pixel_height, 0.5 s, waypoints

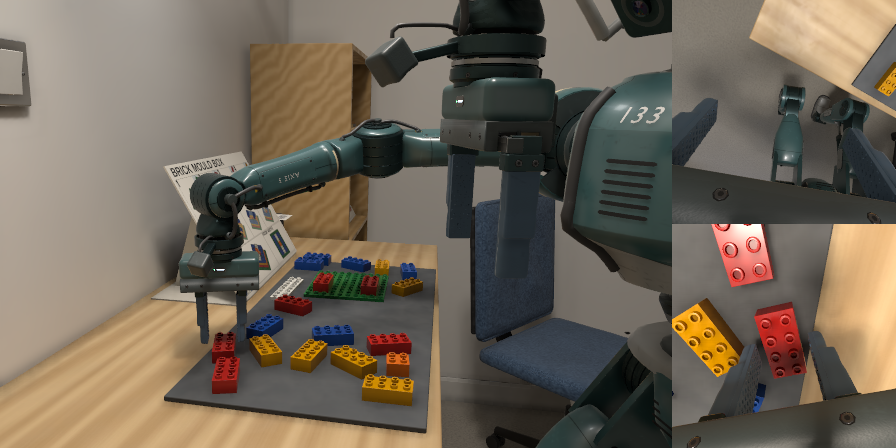R -164 327 763, 1 100 1, -99 1 -14, 42. L 117 97 417, 0 100 0, -8 0 100, 110. Base. Camera 368, 0 20 98, 100 -2 0

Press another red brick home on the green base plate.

R223340029500500500500 L481239272 B500500500
